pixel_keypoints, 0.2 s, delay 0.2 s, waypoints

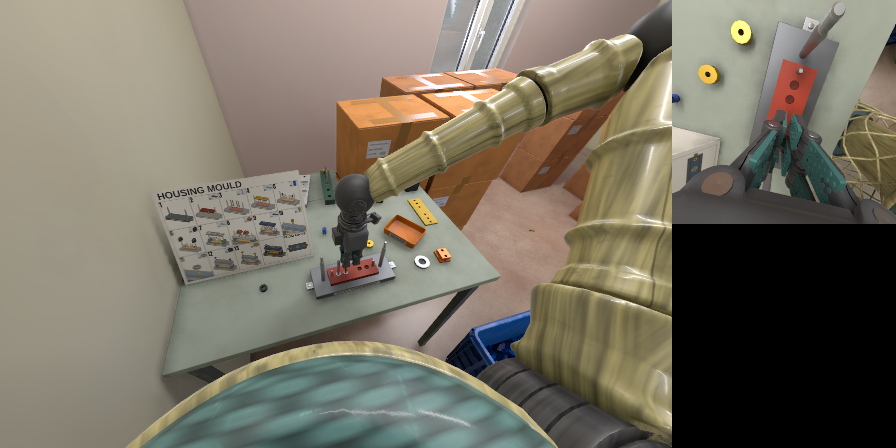R 41 100 637, 0 70 72, 27 69 -67, 6. Base. Head -13 46. Camera 623, 0 -69 -72

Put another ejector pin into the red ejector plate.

R515509504511542512516560494 B500500499 E501500
